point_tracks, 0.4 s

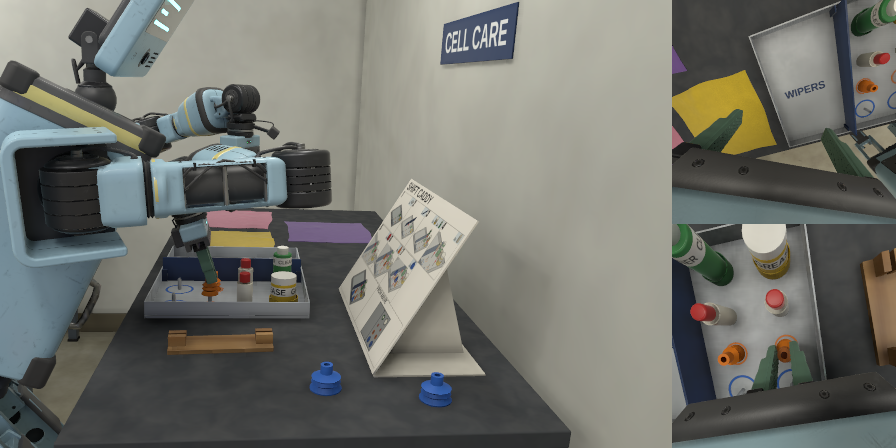R -253 104 1231, 25 93 27, 18 23 -96, 17. L -240 -99 1516, -5 98 22, -40 18 -90, 110. Base. Camera 462, 5 -97 -22
0: (191.1, 219.0, 1.198)
1: (210.1, 271.4, 1.249)
2: (209.8, 277.1, 1.213)
10: (239.5, 134.6, 1.490)
11: (223.9, 186.3, 1.457)
12: (252.2, 180.1, 1.575)
base: (0.000, 0.000, 0.000)

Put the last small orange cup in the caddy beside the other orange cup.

0: (191.2, 223.7, 1.201)
1: (210.1, 275.9, 1.251)
2: (209.9, 281.6, 1.216)
10: (239.5, 134.6, 1.490)
11: (224.0, 186.3, 1.457)
12: (252.2, 180.1, 1.574)
